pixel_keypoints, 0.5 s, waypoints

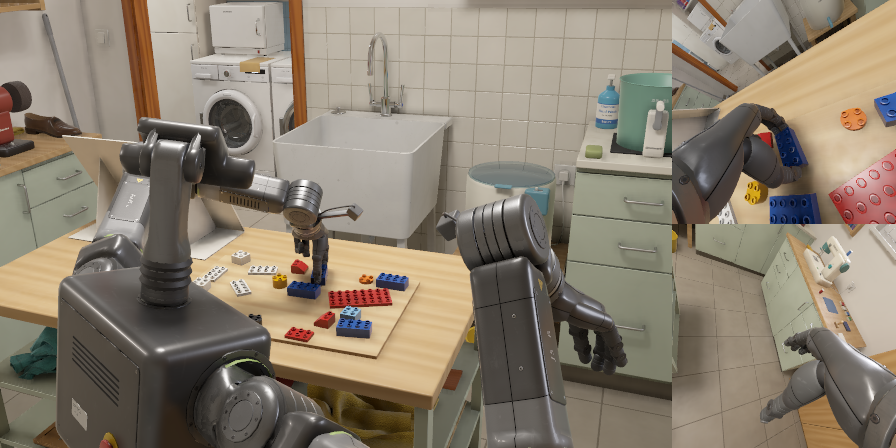R 247 167 804, 2 93 37, 87 -20 45, 96, tips 15 -12 123, 21 106 124, 4 106 125, -13 107 122, -28 104 102. L -37 102 1547, 2 93 36, -7 36 -93, 57, tips 16 -11 125, 24 -83 125, 6 -83 125, -10 -40 61, -21 -40 54. Base. Camera 687, -3 -93 -36

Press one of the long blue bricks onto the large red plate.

R724576501677740500751696501 L482470485480558490487540482t504453485i498526495m499526493r500499496l500499497 B500500500
